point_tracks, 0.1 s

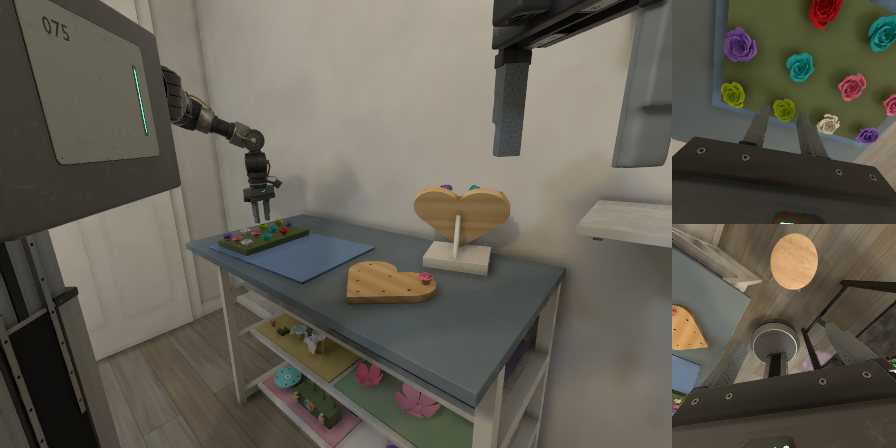R 153 -57 219, 5 97 26, 4 26 -97, 110. L -278 -19 1186, 5 96 26, -59 24 -77, 38. Camera 345, -5 -97 -26
0: (581.6, -65.4, 0.188)
1: (502.8, 141.1, 0.282)
2: (649.0, 142.2, 0.156)
10: (257.6, 186.2, 1.155)
11: (255.3, 219.6, 1.164)
12: (267.1, 216.1, 1.209)

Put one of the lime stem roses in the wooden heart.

0: (582.0, -65.4, 0.188)
1: (503.1, 141.2, 0.282)
2: (649.2, 142.4, 0.156)
10: (257.7, 187.0, 1.156)
11: (255.4, 220.4, 1.165)
12: (267.2, 216.9, 1.210)
